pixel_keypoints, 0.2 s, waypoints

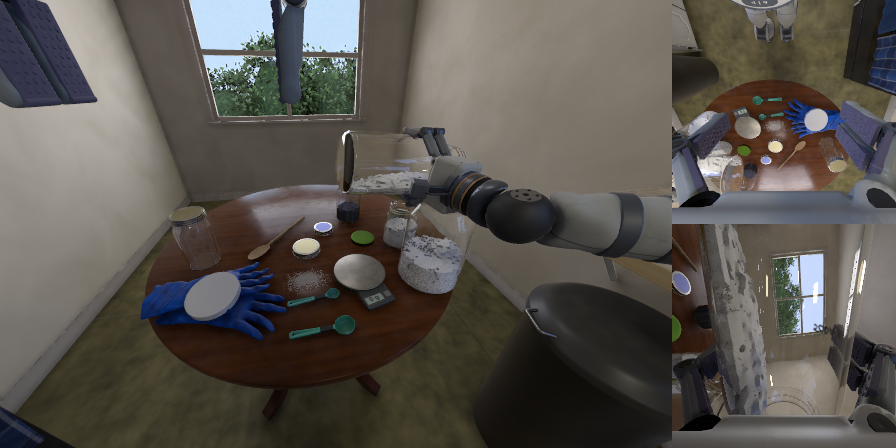R 144 -126 463, -38 -50 78, 9 -86 -51, 112. L -95 -73 137, 0 85 52, -99 7 -11, 120. Camera 460, 0 -85 -52

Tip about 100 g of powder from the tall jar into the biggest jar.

R613439496562447489574363506 L211043489
